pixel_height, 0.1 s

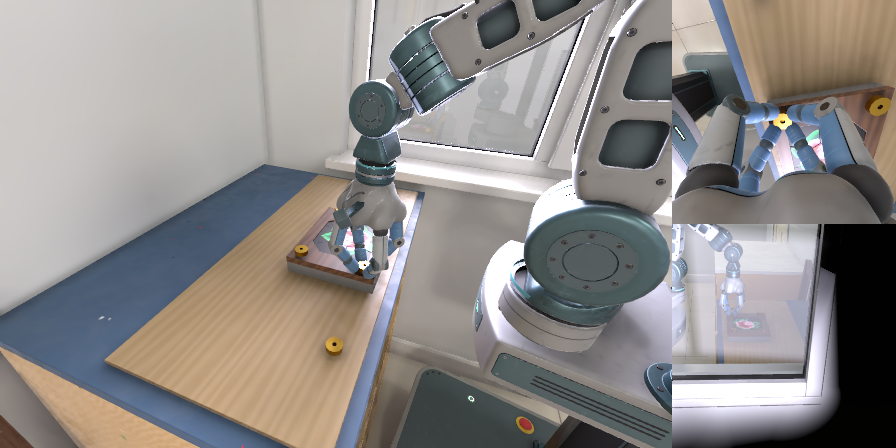R 64 333 430, 0 100 0, -25 0 97, 20, tips 0 -22 155, 19 0 156, 0 17 155, -18 0 156. Base. Camera 393, 2 51 86, 100 -4 0

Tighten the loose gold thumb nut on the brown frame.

R364262060500513500485t500512494i478500487m500482489r521500488 B500500500
